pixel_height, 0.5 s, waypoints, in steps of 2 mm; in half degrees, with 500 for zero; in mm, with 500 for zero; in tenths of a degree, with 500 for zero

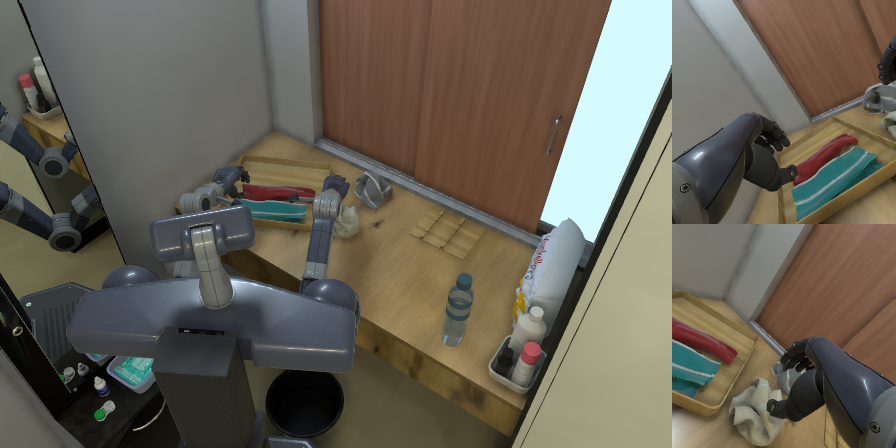R -33 1278 1359, 1 91 42, 19 -42 89, 60, tips 15 9 124, 21 84 125, 4 84 125, -13 84 122, -28 87 110. L -302 1240 1370, 27 82 50, -25 56 -79, 30, tips 15 -24 124, 21 -69 125, 4 -69 125, -13 -69 122, -27 -72 109. Base. Camera 2235, -1 72 70, 100 1 0

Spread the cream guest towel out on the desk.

R339201483499506500499t500500500i500500500m500500500r500500500l500500500 L243186499500500500501t500500500m500500500l500500500 B500500500
